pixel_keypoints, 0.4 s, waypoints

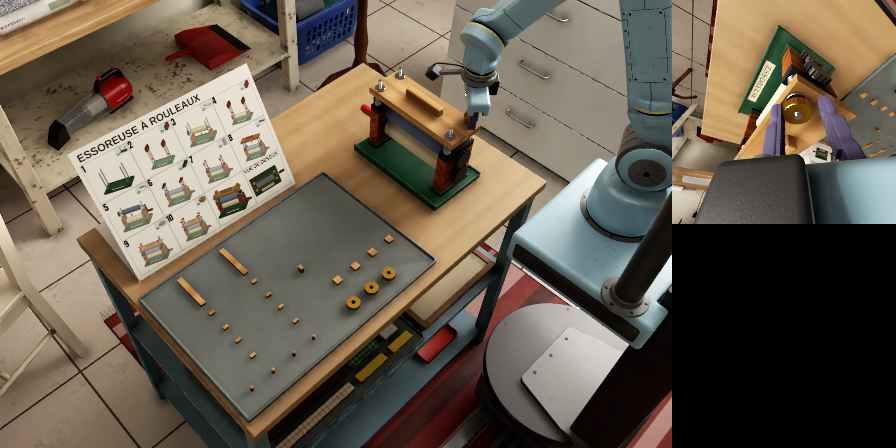R 288 -241 1422, 0 62 78, -6 78 -62, 35. Base. Camera 1168, 0 -62 -78

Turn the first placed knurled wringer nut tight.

R642262501631316502634345499 B500500500
